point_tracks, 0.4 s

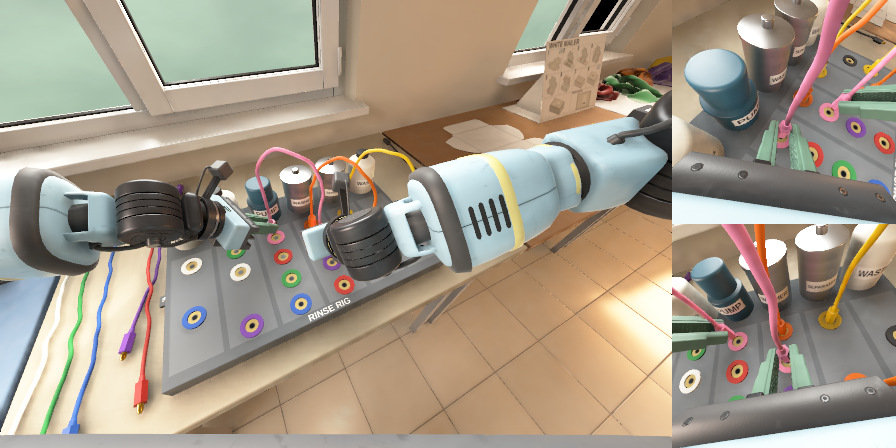R -29 14 470, -31 -4 95, 91 -31 29, 16. L -145 3 481, 49 8 87, 71 53 -46, 16. Base. Head 0 48. Camera 440, 0 -67 -74
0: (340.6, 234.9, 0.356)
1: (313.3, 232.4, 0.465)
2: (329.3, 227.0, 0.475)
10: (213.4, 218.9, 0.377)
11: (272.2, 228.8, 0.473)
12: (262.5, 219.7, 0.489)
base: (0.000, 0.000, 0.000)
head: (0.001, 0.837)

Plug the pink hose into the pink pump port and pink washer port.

0: (339.8, 240.1, 0.367)
1: (316.7, 235.5, 0.478)
2: (325.4, 232.5, 0.484)
10: (217.6, 225.2, 0.388)
11: (272.1, 231.6, 0.488)
12: (266.7, 226.5, 0.497)
head: (0.002, 0.835)
